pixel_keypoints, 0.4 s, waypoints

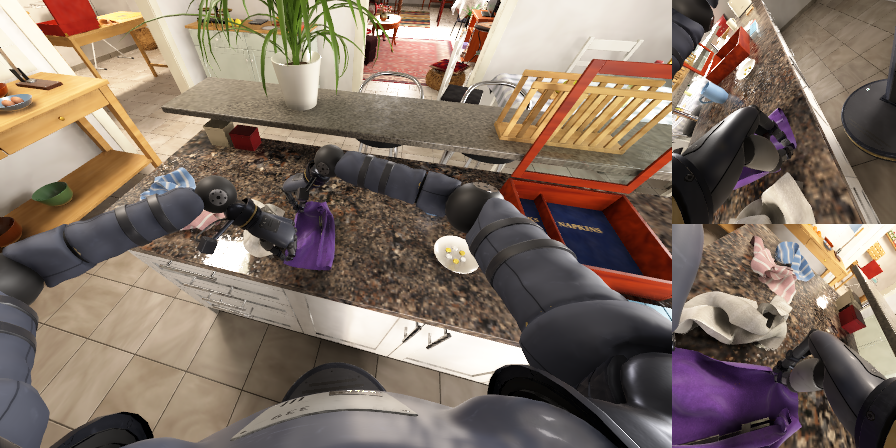R -117 -50 690, -1 61 79, -91 -33 24, 0, tips 14 38 126, 23 45 124, 7 49 126, -10 43 56, -22 42 51. L -130 85 574, 1 62 78, -99 -9 9, 0, tips 16 -41 123, 17 -54 124, 6 -45 63, -10 -43 56, -22 -42 51. Base. Head -6 52. Camera 545, 0 -62 -78

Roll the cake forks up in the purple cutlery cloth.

R457428499t505533485i496489495m498485491r500500500l500500500 L439505496t503478489i505522489m500500500r500500500l500500500 B500500500
